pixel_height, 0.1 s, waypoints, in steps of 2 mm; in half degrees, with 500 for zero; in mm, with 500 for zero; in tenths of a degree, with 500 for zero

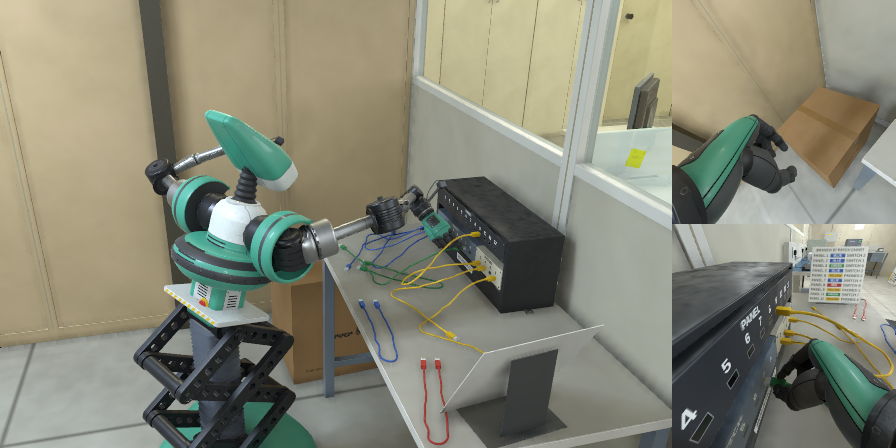R 399 911 1854, 60 80 5, 17 -6 -98, 1, tips 15 35 124, 17 58 126, 6 45 63, -10 43 56, -22 41 51. L -232 815 2200, 22 98 -2, -10 0 -100, 14, tips 15 -27 124, 15 -68 126, 6 -43 74, -10 -40 66, -21 -39 59. Base. Camera 1776, 0 41 91, 100 0 0

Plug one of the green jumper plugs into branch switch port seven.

R457245433502500500499t504524490i503473488m500500500r500500500l501499501 L272180481500500500499t500500500i500500500m500500500r500500500l500500500
